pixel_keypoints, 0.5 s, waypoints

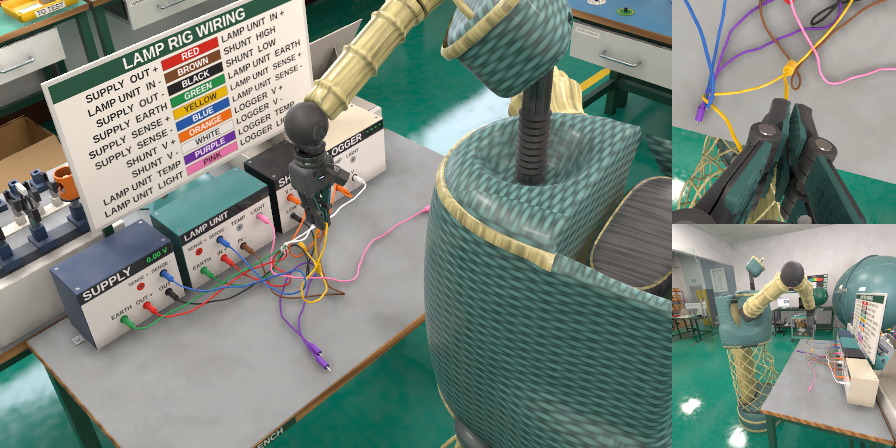R -39 -14 1706, 8 78 62, 73 -47 50, 3. Base. Camera 2064, -8 -78 -62

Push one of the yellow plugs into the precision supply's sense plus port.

R465413493469485494474479493 B500500500
